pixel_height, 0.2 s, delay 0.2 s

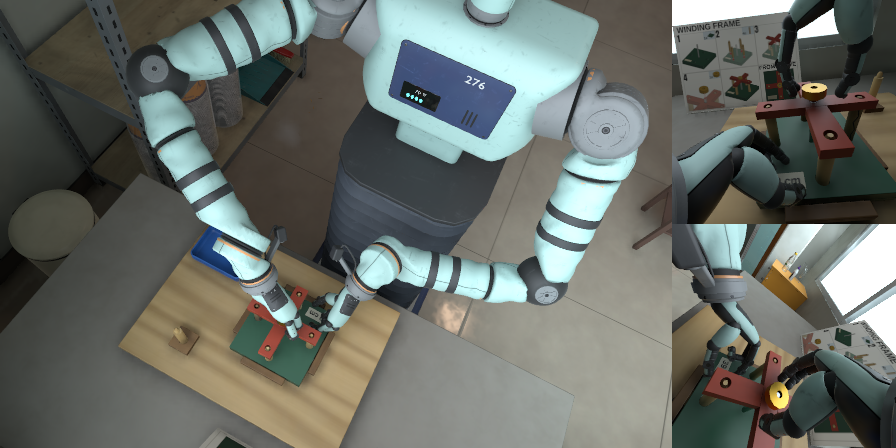R -12 898 265, -1 100 2, 63 2 -78, 43, tips 12 11 104, 18 67 106, 3 67 105. L 51 978 296, -57 81 17, 12 -12 98, 18, tips 13 -18 104, 13 -60 106, 5 -37 62. Base. Camera 1041, 9 88 46, 100 -10 0

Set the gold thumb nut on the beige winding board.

R283316143499582500501t499499500m500500500 L314314060501500499501t500500500i499497500m499500500 B500500500
